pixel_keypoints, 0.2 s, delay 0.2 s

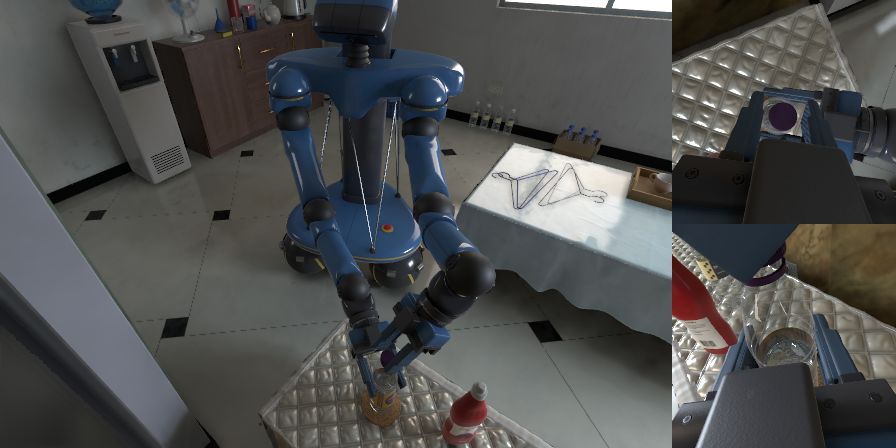R 104 331 702, 28 79 -54, -96 19 -21, 55. L 97 247 646, -54 74 39, -30 -61 74, 39. Camera 811, -2 -77 -64

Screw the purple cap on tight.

R530656500565733500535748502 L580619531539681495562713508
